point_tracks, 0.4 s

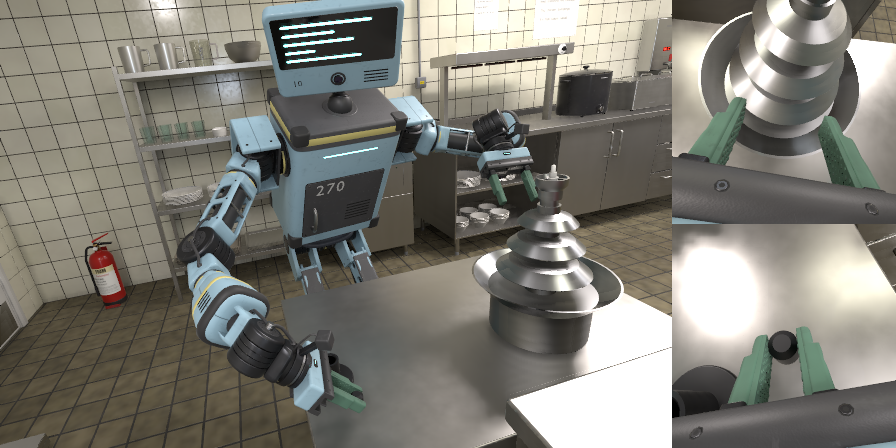R 35 310 664, 79 53 31, 13 34 -93, 23. L 425 -63 871, 13 90 -41, -99 13 -5, 65. Base. Camera 568, -10 -93 -35
0: (299.7, 369.0, 0.627)
1: (352.6, 387.7, 0.684)
2: (356.9, 406.5, 0.644)
10: (500.3, 153.8, 0.920)
11: (499.0, 198.4, 0.869)
12: (534.0, 194.0, 0.873)
base: (0.000, 0.000, 0.000)

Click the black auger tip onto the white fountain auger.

0: (326.3, 319.5, 0.625)
1: (379.7, 347.6, 0.667)
2: (381.9, 355.3, 0.648)
10: (500.5, 153.9, 0.920)
11: (499.1, 198.5, 0.869)
12: (534.1, 194.0, 0.873)
